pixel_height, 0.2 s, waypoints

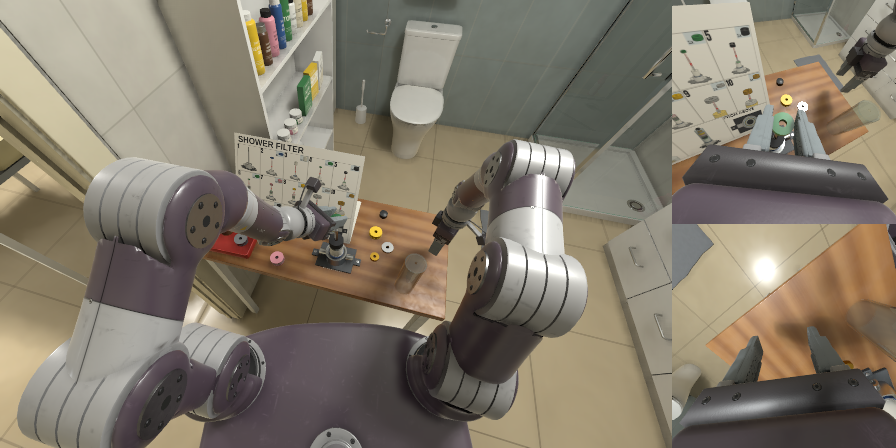R 319 727 419, 0 100 0, -64 0 -77, 64. L 1 577 411, 58 61 54, 68 0 -73, 31. Base. Head 0 56. Camera 817, 0 83 56, 100 0 0

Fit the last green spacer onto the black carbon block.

R439242091 L335217233500500500470 E500500
